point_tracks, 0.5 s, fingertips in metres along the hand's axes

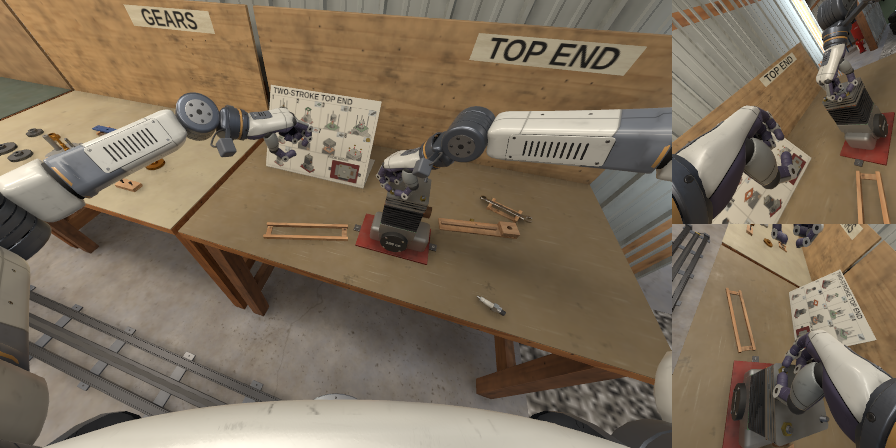R 142 -77 606, 0 64 77, -71 -54 45, 2, tips 18 34 106, 19 58 108, 6 44 65, -10 41 59, -22 41 53. L -85 -178 589, 45 38 81, -77 62 14, 10, tips 18 -29 106, 18 -65 108, 6 -44 74, -10 -40 66, -21 -39 59. Base. Head 0 50. Camera 632, 0 -64 -77
0: (402.0, 150.5, 0.513)
1: (395.5, 194.5, 0.601)
2: (388.2, 190.2, 0.611)
3 thumb: (0.018, 0.034, 0.106)
4 index: (0.019, 0.058, 0.108)
5 middle: (0.006, 0.044, 0.065)
6 ring: (-0.010, 0.041, 0.059)
7 little: (-0.022, 0.041, 0.053)
10: (266.7, 112.6, 0.492)
11: (295.4, 153.7, 0.591)
12: (304.8, 145.5, 0.587)
13 thumb: (0.018, -0.029, 0.106)
14 index: (0.018, -0.065, 0.108)
15 middle: (0.006, -0.044, 0.074)
16 ring: (-0.010, -0.040, 0.066)
17 little: (-0.021, -0.039, 0.059)
base: (0.000, 0.000, 0.000)
head: (-0.001, 0.879)

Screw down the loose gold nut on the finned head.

0: (402.9, 151.6, 0.513)
1: (393.1, 196.2, 0.598)
2: (392.2, 190.7, 0.611)
3 thumb: (0.017, 0.040, 0.103)
4 index: (0.020, 0.049, 0.103)
5 middle: (0.006, 0.045, 0.064)
6 ring: (-0.010, 0.042, 0.056)
7 little: (-0.022, 0.042, 0.051)
10: (266.7, 112.6, 0.491)
11: (295.3, 153.8, 0.591)
12: (304.8, 145.5, 0.587)
head: (-0.002, 0.879)
